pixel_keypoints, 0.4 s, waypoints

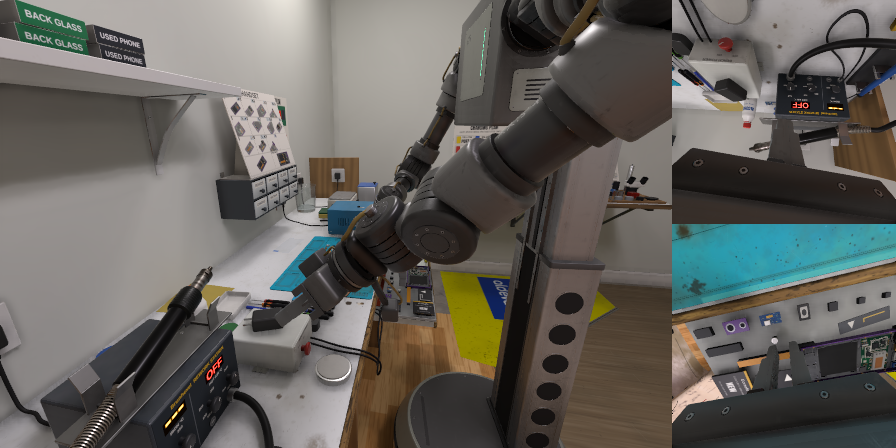R 213 180 983, 3 95 30, 22 -30 93, 16. L -76 138 462, -71 60 37, -34 17 -92, 0. Base. Camera 528, -3 -95 -30

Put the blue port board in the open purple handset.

R564533488563590488563582488 L506570500445640496453629505 B500500500
